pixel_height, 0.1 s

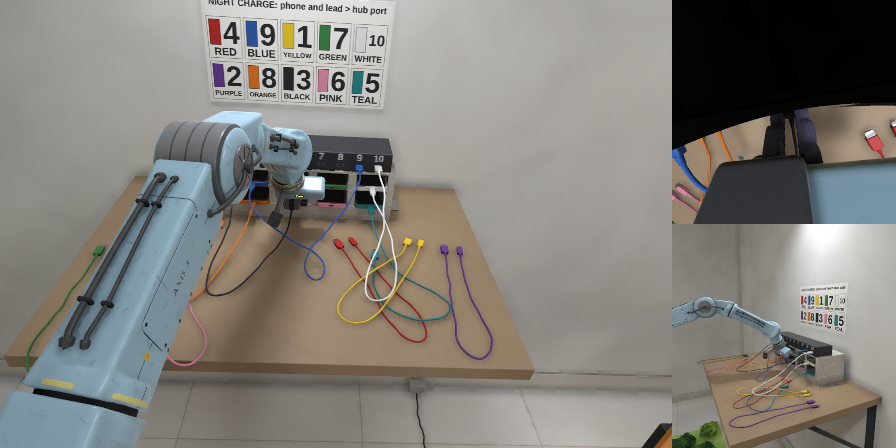R -76 552 883, -1 89 45, 100 0 1, 11. Camera 609, 3 56 83, 100 -5 0

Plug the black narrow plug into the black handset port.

R289202057502500500489
